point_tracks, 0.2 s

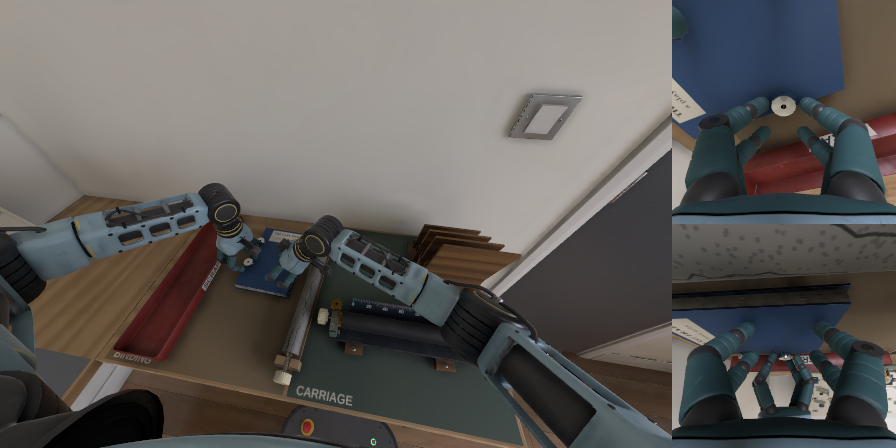R -150 119 627, -57 43 70, -26 71 -65, 60, tips 19 -38 131, 19 38 131, -19 38 131, -19 -38 131. L -263 98 656, -7 64 77, -56 61 -56, 31, tips 19 24 131, 19 -23 131, -19 -23 131, -19 23 131. Base. Camera 587, 0 -68 -73
0: (300.2, 251.5, 0.543)
1: (285.6, 255.0, 0.653)
2: (273.3, 279.5, 0.601)
3: (0.019, -0.038, 0.131)
4: (0.019, 0.038, 0.131)
5: (-0.019, 0.038, 0.131)
6: (-0.019, -0.038, 0.131)
10: (231.0, 231.7, 0.564)
11: (235.3, 263.7, 0.641)
12: (249.3, 251.3, 0.670)
13: (0.019, 0.024, 0.131)
14: (0.019, -0.023, 0.131)
15: (-0.019, -0.023, 0.131)
16: (-0.019, 0.023, 0.131)
base: (0.000, 0.000, 0.000)

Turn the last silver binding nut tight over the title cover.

0: (300.8, 253.9, 0.551)
1: (286.9, 256.0, 0.664)
2: (273.6, 282.8, 0.606)
3: (0.020, -0.040, 0.132)
4: (0.019, 0.045, 0.132)
10: (230.4, 232.6, 0.563)
11: (238.1, 267.9, 0.633)
12: (243.2, 252.6, 0.668)
